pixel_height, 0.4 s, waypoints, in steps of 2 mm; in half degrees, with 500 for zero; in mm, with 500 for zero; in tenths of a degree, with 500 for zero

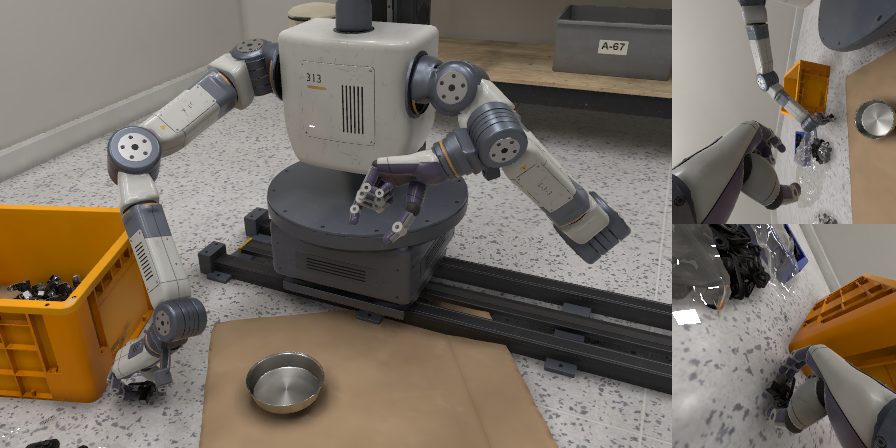R -401 863 940, -1 97 25, -100 -1 -3, 51, tips 15 14 124, 23 80 125, 6 79 125, -10 40 66, -22 40 59. L 39 464 845, -52 74 -43, 75 16 -64, 32, tips 15 -14 124, 15 -79 125, 6 -43 74, -10 -40 66, -21 -39 60. Base. Camera 885, -2 48 88, 100 3 0

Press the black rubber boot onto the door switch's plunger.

R140371035500500500501t500500500i500501501m500500500r500500500l501499501 L372225210500500500499t500501500i500500500m500500500r500500500l500500500 B500500500
